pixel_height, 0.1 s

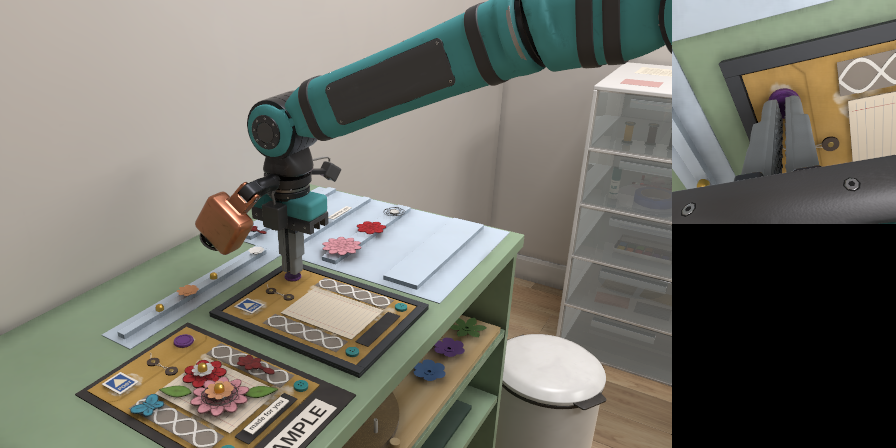R -77 473 877, 0 100 0, 83 0 -56, 5. Camera 494, -1 42 91, 100 2 0

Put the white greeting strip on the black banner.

R296244044500500500502
